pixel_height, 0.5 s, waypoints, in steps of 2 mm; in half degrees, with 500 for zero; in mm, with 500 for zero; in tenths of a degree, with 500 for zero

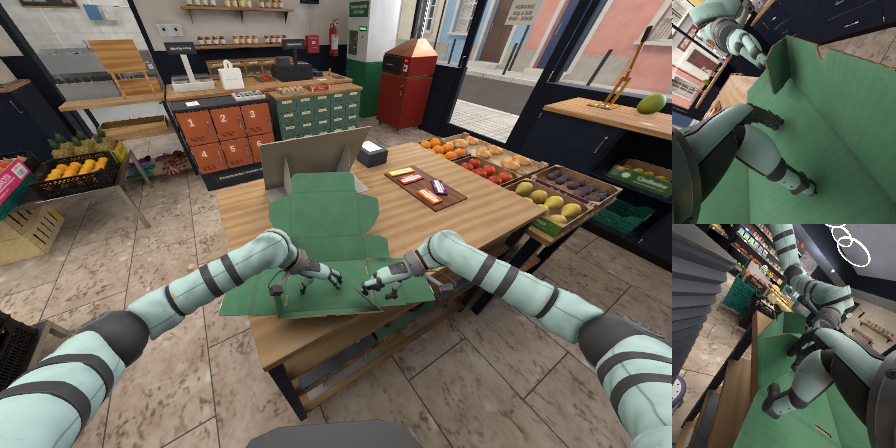R 103 516 295, -33 92 -19, -94 -35 -5, 30, tips 13 10 91, 13 69 91, 5 37 62. L -39 545 338, 2 100 1, -98 2 -18, 81, tips 13 10 103, 18 -89 104, 4 -91 105. Base. Camera 1418, 0 67 74, 100 -1 0

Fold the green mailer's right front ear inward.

R400275459534529519501t500500500i500500500m500500500 L320288434499500503500t501497501i500500500m499503502 B500500500
